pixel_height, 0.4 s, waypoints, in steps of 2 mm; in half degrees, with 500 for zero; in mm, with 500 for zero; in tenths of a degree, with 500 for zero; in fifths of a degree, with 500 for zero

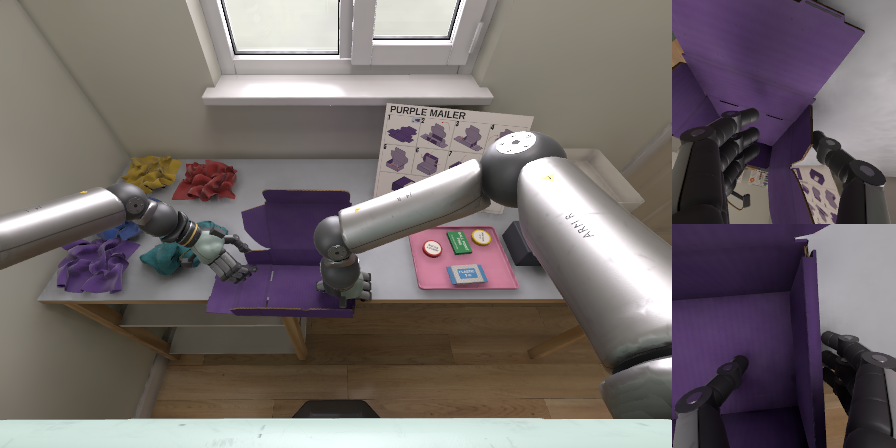R 24 696 324, 7 96 27, 100 -6 -3, 81, tips 0 -50 146, 23 49 147, 0 48 147, -23 49 147. L -238 664 389, 64 77 -1, -18 15 97, 55, tips 0 38 145, 23 -36 147, 0 -36 147, -23 -36 147. Base. Head 0 52. Camera 1480, 0 79 61, 100 0 0

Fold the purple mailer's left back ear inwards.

R344289388500501496501t500500501i500500500m500500500r500500500 L250264400500500500500t500499500i500500500m500500500r500500500 B500500500 E499499
